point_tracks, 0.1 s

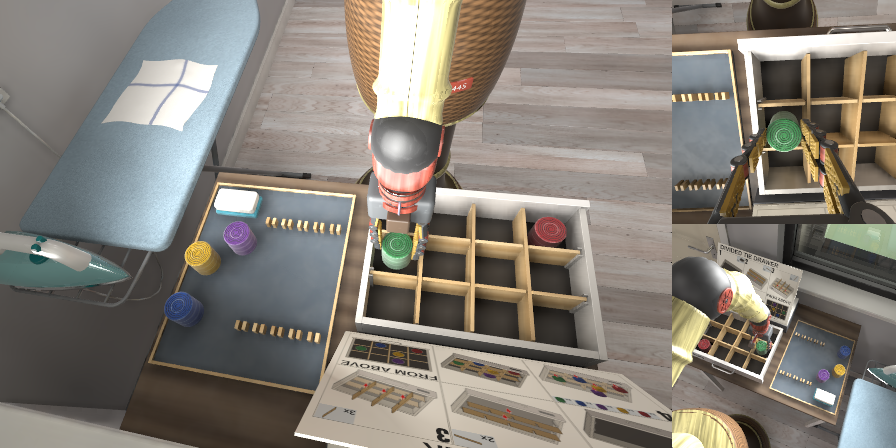R 110 32 668, 11 47 88, 98 11 -18, 54. Camera 728, -11 -47 -87
0: (399.3, 206.9, 0.563)
1: (375.7, 238.7, 0.675)
2: (417.6, 243.4, 0.662)

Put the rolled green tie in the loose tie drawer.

0: (398.7, 214.0, 0.583)
1: (377.3, 244.2, 0.694)
2: (415.0, 248.6, 0.681)
